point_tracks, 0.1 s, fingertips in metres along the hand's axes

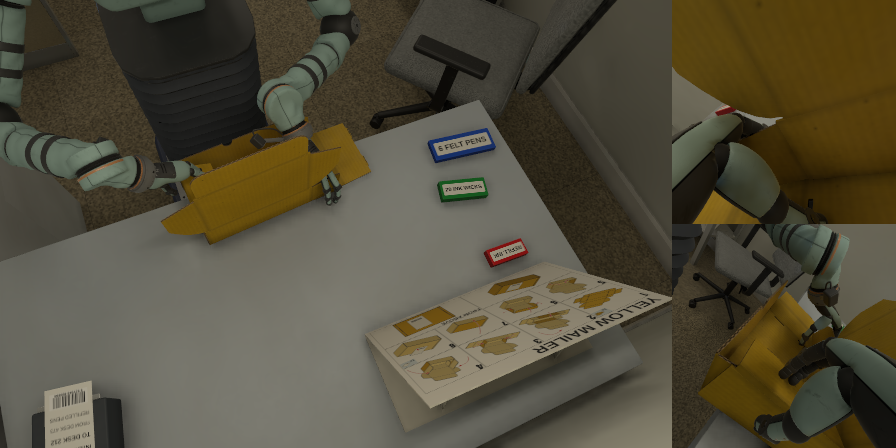R -302 -73 963, -1 37 93, 93 -33 14, 45, tips 13 16 105, 16 72 105, 2 75 105. L -48 -70 1038, -7 71 70, -85 -41 34, 77, tips 14 4 104, 18 -82 106, 4 -89 105. Base. Camera 1760, 6 -37 -93
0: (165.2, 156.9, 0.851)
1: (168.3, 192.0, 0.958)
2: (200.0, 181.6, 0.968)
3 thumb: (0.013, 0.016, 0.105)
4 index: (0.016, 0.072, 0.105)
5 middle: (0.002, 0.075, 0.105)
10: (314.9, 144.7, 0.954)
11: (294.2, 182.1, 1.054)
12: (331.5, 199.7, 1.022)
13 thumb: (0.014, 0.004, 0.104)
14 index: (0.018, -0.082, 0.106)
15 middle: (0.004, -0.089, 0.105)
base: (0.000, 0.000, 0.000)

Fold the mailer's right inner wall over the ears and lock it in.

0: (171.0, 162.3, 0.870)
1: (174.4, 194.5, 0.977)
2: (197.3, 187.4, 0.986)
4 index: (0.018, 0.067, 0.105)
5 middle: (0.003, 0.063, 0.106)
10: (314.1, 147.3, 0.962)
11: (294.7, 184.5, 1.063)
12: (331.6, 201.7, 1.028)
13 thumb: (0.008, 0.004, 0.103)
14 index: (0.018, -0.082, 0.105)
